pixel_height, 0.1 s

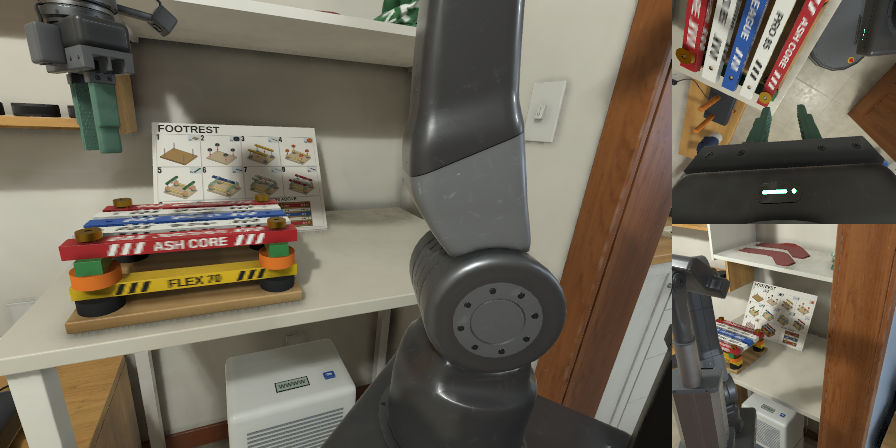R -276 33 394, 0 100 0, 81 0 -58, 37. Base. Camera 286, 1 30 95, 100 -4 0

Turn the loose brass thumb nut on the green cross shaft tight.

done
